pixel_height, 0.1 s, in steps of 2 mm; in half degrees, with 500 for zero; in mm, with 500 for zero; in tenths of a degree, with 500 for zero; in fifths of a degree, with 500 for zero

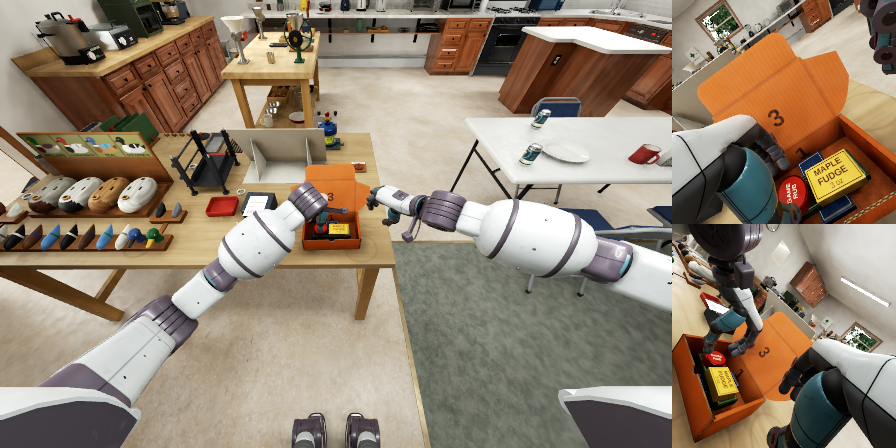R 149 561 519, -11 93 35, -58 -34 74, 48, tips 22 24 153, 30 92 154, 6 93 154. L -56 640 547, -1 100 1, 2 1 -100, 50, tips 21 -24 153, 30 -93 154, 6 -94 154. Base. Head 0 50. Camera 1535, 0 77 64, 100 0 0

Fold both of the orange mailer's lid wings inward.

R378210488513475495501t500499500i500501500m500500500 L318219462505510502501t500501500i500499500m500500500 B500500500
